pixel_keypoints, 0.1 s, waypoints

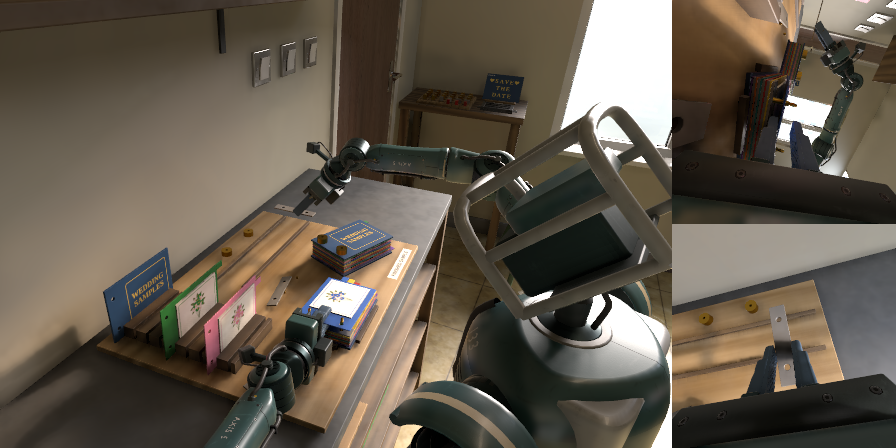R -85 -40 1217, -62 56 56, 37 -42 83, 21. L -22 169 886, 33 -31 89, 9 -93 -36, 17. Base. Camera 625, 4 -88 -47

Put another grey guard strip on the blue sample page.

R501448436468495446471491433 L453707467482636471480662471 B500500500
